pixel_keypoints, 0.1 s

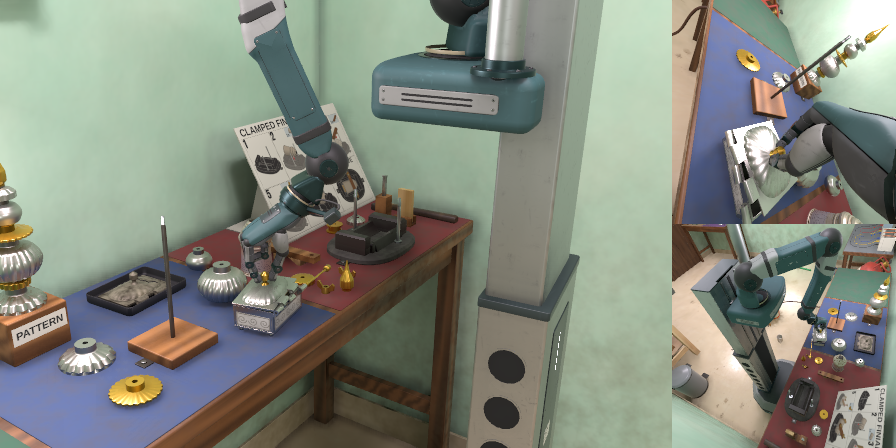R -131 93 1232, -4 89 44, -97 7 -24, 4, tips 15 32 124, 16 58 126, 6 45 63. Base. Camera 611, 1 -94 -35

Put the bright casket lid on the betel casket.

R429487504434575503424576504t502514495i502487496m500499501 B500500500
